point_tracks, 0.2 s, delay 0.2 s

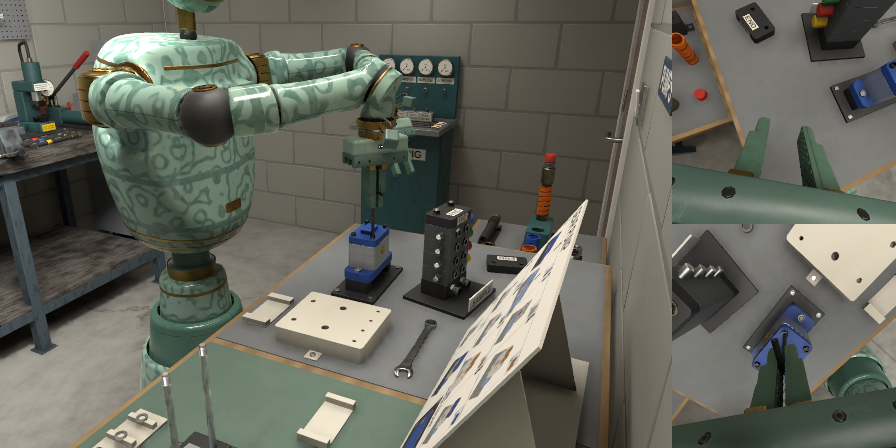R 71 -44 1001, 0 93 36, -90 16 -41, 4. L 157 -127 1264, 30 94 -17, -85 19 -49, 30. Base. Camera 506, 0 -93 -35
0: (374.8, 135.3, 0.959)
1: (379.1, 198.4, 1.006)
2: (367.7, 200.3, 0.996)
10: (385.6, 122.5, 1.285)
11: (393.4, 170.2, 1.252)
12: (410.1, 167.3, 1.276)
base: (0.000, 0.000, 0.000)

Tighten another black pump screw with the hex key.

0: (373.9, 135.7, 0.959)
1: (377.2, 200.5, 0.997)
2: (367.4, 198.9, 1.006)
10: (385.7, 122.5, 1.285)
11: (393.5, 170.2, 1.252)
12: (410.3, 167.3, 1.276)
base: (0.000, 0.000, 0.001)
